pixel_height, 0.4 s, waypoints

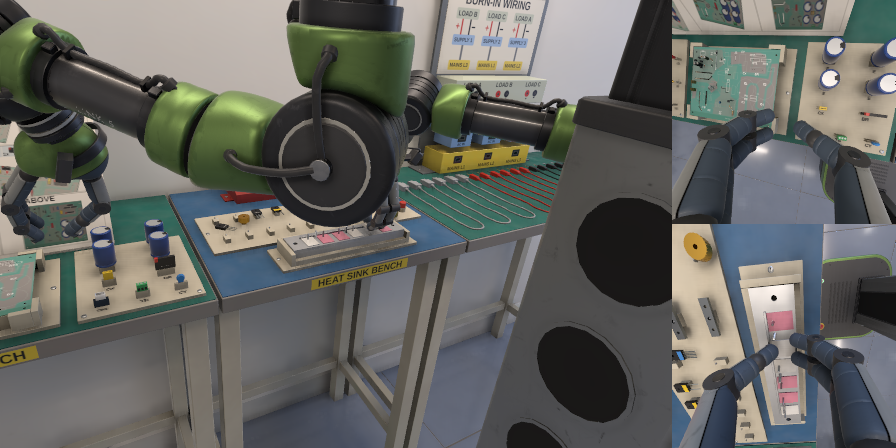R 92 340 737, 0 100 0, 48 0 -88, 12, tips 0 -15 146, 12 15 147, -12 15 147. L -338 271 503, -35 92 16, 83 23 50, 21, tips 0 19 146, 12 -19 147, -12 -19 147. Base. Camera 392, 3 43 90, 100 -7 0

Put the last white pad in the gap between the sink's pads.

R371216056500500500510t500494500i500504500m500504500 L071223115501494495493t500497500i500503500m500504500 B500500500
